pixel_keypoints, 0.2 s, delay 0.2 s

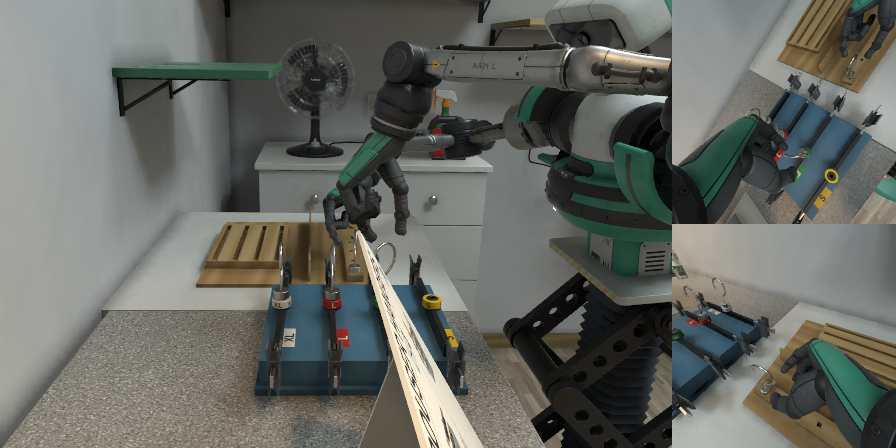R 26 26 1067, 14 95 -28, -96 6 -26, 20, tips 15 22 124, 15 71 126, 7 43 74, -10 40 66, -22 39 59. L 67 7 776, 30 94 17, 89 -22 -39, 15, tips 15 -25 124, 15 -68 126, 6 -43 74, -10 -40 66, -21 -39 60. Base. Camera 421, 2 -95 -30

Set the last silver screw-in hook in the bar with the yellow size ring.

R504432500524518501502520499t500500500i500500500m500500500r500500500l500500499 L528389448558496518537517477t500500500i500500500m500500501r499500500l500500501 B500500500
